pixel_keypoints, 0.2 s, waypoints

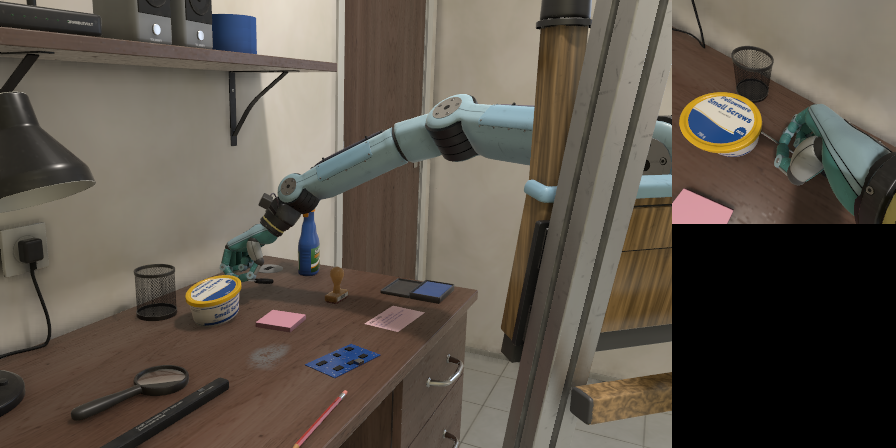R -213 129 1292, -10 99 -14, -94 -5 33, 0, tips 19 39 106, 20 51 108, 7 44 66, -10 42 59, -22 41 53. Camera 450, 1 -98 -21

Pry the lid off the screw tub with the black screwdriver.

R409505500406586499398585499t502512493i503488491m500500498r500500499l500500499
